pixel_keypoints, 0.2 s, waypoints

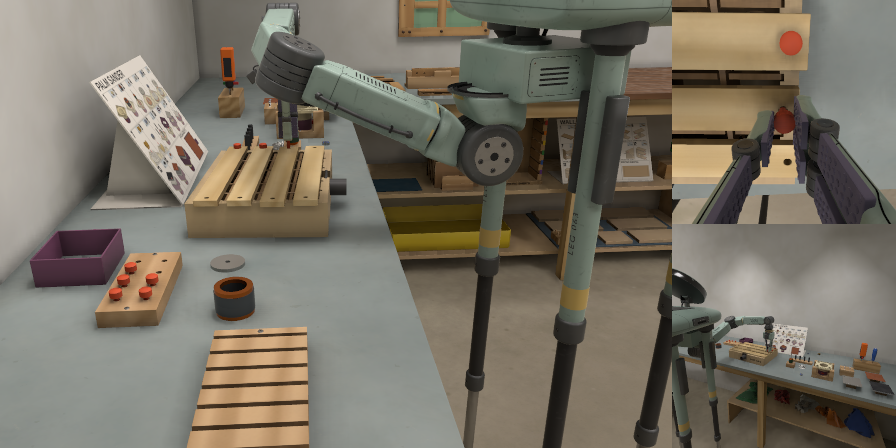R -111 -213 1417, 1 92 38, 1 -38 92, 16. Base. Camera 455, -1 -93 -38

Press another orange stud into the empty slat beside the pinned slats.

R449283500451364506452360495 B500499500
